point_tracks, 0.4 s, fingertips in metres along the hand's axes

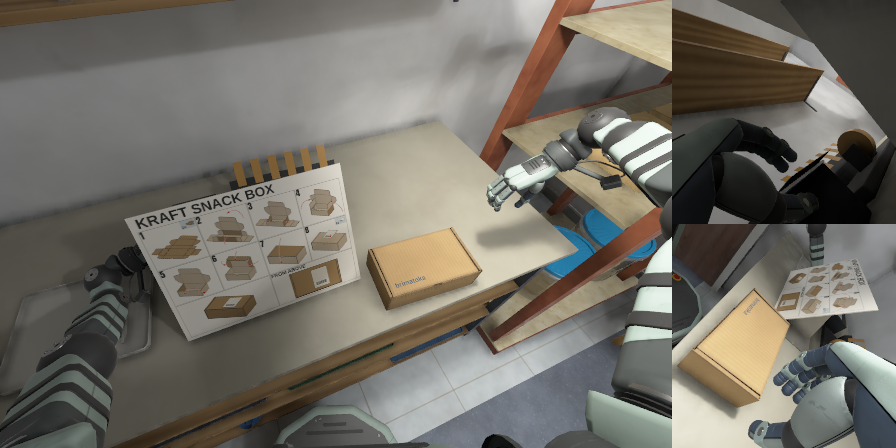R 378 -43 637, 0 62 79, -99 9 -8, 37, tips 13 14 104, 18 64 105, 4 64 105, -10 64 102. L -372 29 734, 67 -17 72, -35 78 51, 32, tips 13 -17 105, 20 -61 105, 5 -61 106, -9 -34 56. Base. Head -2 52. Camera 674, 0 -61 -79
0: (537.0, 160.8, 0.543)
1: (519.0, 202.5, 0.639)
2: (494.5, 204.8, 0.635)
3 thumb: (0.013, 0.014, 0.104)
4 index: (0.018, 0.064, 0.105)
5 middle: (0.004, 0.064, 0.105)
6 ring: (-0.010, 0.064, 0.102)
10: (132.6, 245.1, 0.647)
11: (187.2, 242.0, 0.747)
12: (189.1, 226.4, 0.721)
13 thumb: (0.013, -0.017, 0.105)
14 index: (0.020, -0.061, 0.105)
15 middle: (0.005, -0.061, 0.106)
16 ring: (-0.009, -0.034, 0.056)
base: (0.000, 0.000, 0.000)
head: (-0.032, 0.907)

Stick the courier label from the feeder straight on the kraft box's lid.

0: (537.0, 160.8, 0.543)
1: (519.1, 202.5, 0.639)
2: (494.4, 204.8, 0.635)
10: (132.4, 245.2, 0.647)
11: (187.2, 240.4, 0.744)
12: (188.7, 228.3, 0.724)
13 thumb: (0.013, -0.024, 0.105)
14 index: (0.020, -0.056, 0.105)
15 middle: (0.005, -0.055, 0.106)
16 ring: (-0.009, -0.033, 0.056)
